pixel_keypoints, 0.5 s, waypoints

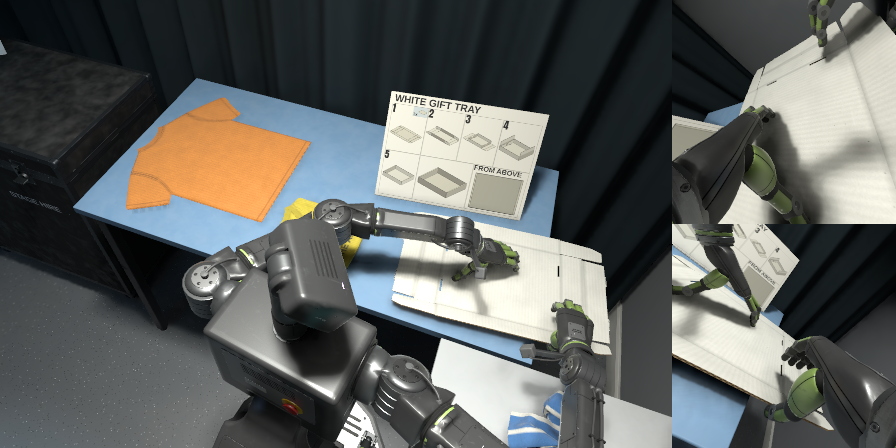R 513 243 1169, 11 27 96, 29 -93 23, 72, tips 14 2 124, 21 90 125, 4 89 125, -12 90 122, -27 92 108. L 390 136 1306, 0 62 79, -98 16 -13, 96, tips 16 37 106, 21 -130 107, 3 -132 108, -13 -131 105, -31 -125 83. Base. Camera 1892, 1 -63 -78

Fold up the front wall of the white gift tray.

R733642498712671500719625496t503515500i500500500m500499500r500500500l500501500 L657540505623585504665575505t499497502i500500500m505513505r500500500l500500500 B500500500
